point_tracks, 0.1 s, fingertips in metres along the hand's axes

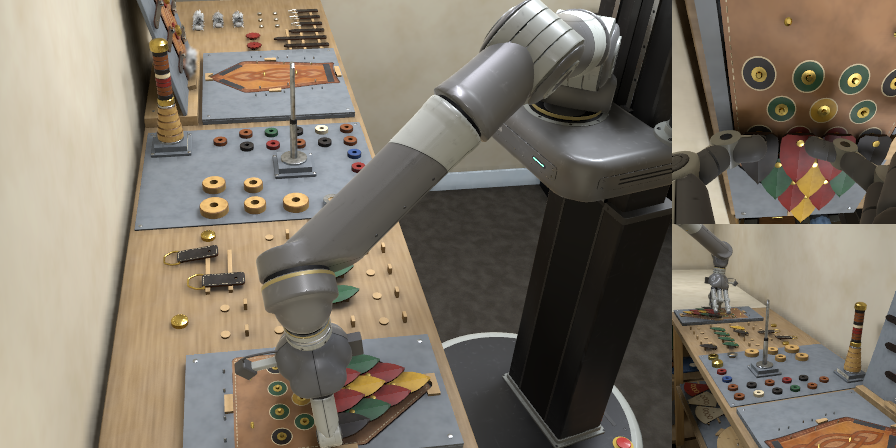R -14 268 1052, 11 74 67, -16 -65 75, 37, tips 0 -29 153, 30 125 157, 0 31 159, -30 123 159. Base. Camera 861, 2 -81 -59
0: (314.0, 359.1, 0.972)
1: (328.2, 427.9, 1.031)
2: (322.3, 394.6, 1.073)
3 thumb: (0.000, -0.029, 0.153)
4 index: (0.030, 0.125, 0.157)
5 middle: (0.000, 0.031, 0.159)
6 ring: (-0.030, 0.123, 0.159)
base: (0.000, 0.000, 0.000)

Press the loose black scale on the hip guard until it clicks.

0: (314.4, 359.9, 0.974)
1: (329.4, 429.3, 1.033)
2: (322.6, 389.6, 1.081)
3 thumb: (0.000, -0.040, 0.164)
5 middle: (0.000, 0.030, 0.160)
6 ring: (-0.030, 0.125, 0.157)
